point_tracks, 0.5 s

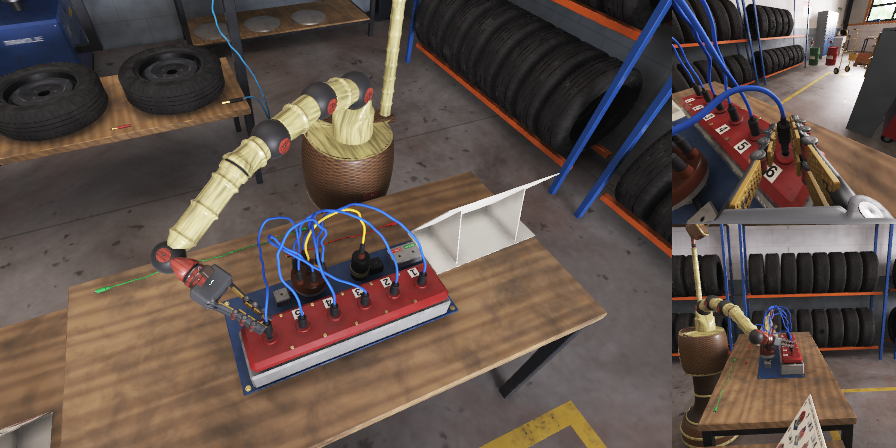R -184 238 946, 83 56 -2, -46 66 -59, 20. Base. Camera 1059, 1 -66 -75
0: (220.0, 292.3, 0.947)
1: (264.7, 313.5, 0.957)
2: (255.3, 326.7, 0.934)
base: (0.000, 0.000, 0.000)

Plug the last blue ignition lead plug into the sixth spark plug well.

0: (221.1, 295.0, 0.957)
1: (263.2, 319.2, 0.961)
2: (258.4, 325.9, 0.949)
